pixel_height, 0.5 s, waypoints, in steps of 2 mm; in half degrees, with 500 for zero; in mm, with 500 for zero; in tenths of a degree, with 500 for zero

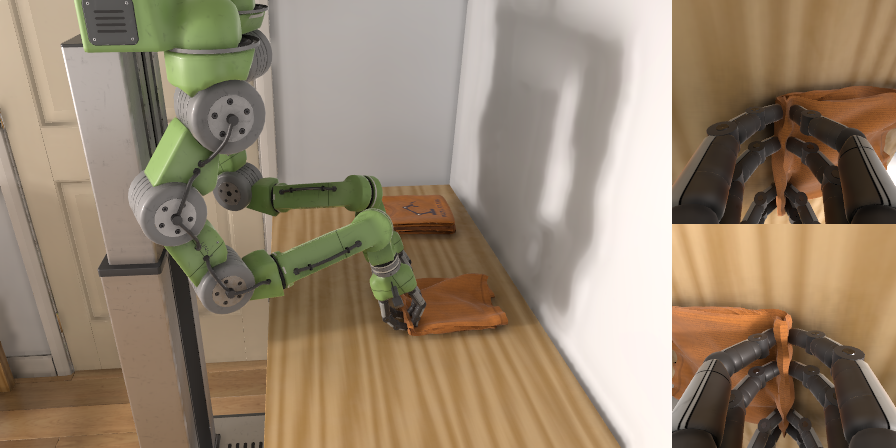R 154 752 993, 34 93 12, -93 35 -8, 3, tips 19 -10 148, 18 10 146, -18 8 147, -18 -10 147. L 145 751 1114, 36 93 -6, 93 -35 8, 2, tips 18 11 147, 18 -8 147, -18 -9 147, -18 9 147. Base. Camera 1554, 0 46 89, 100 0 0

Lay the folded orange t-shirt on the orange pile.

R408309411500500501497t500532480i500460472m500461472r500542470 L398278412501499501498t500470482i500539472m500541470r500459471 B500500500
